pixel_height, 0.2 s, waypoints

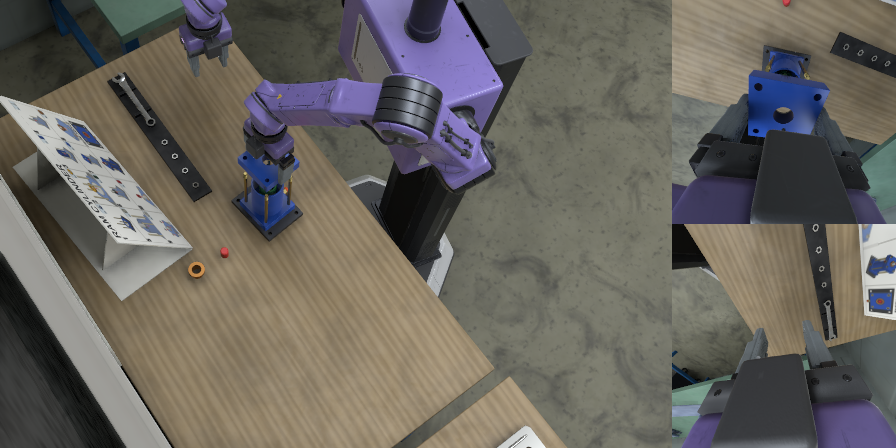R -144 1425 1001, 0 100 0, -89 0 -45, 52. L -12 1454 790, 0 100 0, -69 0 73, 90. Base. Camera 1688, 8 91 41, 100 -9 0

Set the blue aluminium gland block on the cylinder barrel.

R208063262 L267164213500499499490 B500500500
